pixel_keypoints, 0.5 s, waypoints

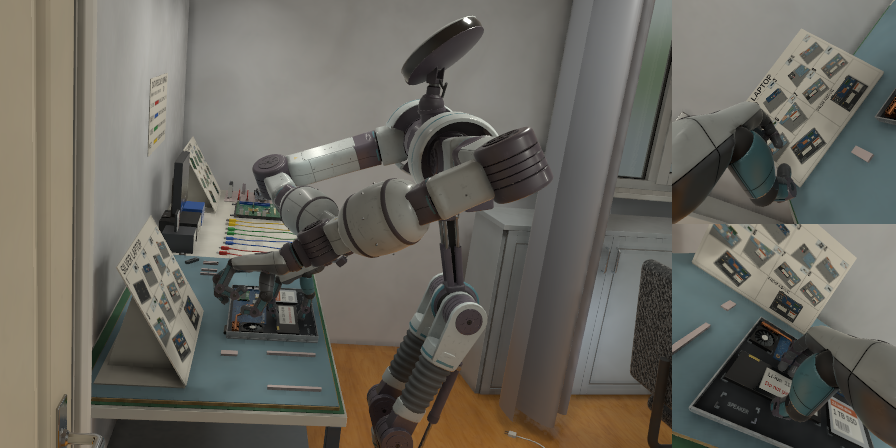R -129 237 1828, -14 96 25, -99 -12 -9, 49, tips 21 23 154, 33 92 155, 9 92 155. L -230 189 1499, -44 90 2, 89 44 -13, 16, tips 24 -32 133, 26 -84 135, 9 -54 93. Base. Camera 751, 11 -96 -25

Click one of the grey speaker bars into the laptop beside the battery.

R458549501466615501439609501t500499500i500500500m500500500 L420553500404632500388619500t500500500m500500500 B500500500
